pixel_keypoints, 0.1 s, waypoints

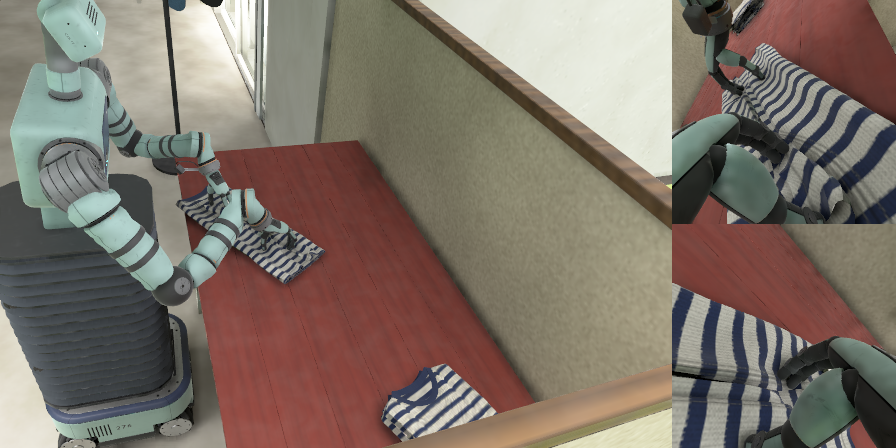R -171 64 1463, -12 76 64, 95 -9 29, 57, tips 13 4 104, 18 73 105, 4 73 105. L -358 -50 1559, -11 76 64, -79 -46 41, 60, tips 13 -3 105, 18 -76 105, 4 -75 106. Base. Camera 1818, 11 -76 -64

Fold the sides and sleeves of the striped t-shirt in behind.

R442483503425533501455528505t500493500i500508500m500508500 L382427500375466500393483501t500499500i500500500m500500500 B500500500
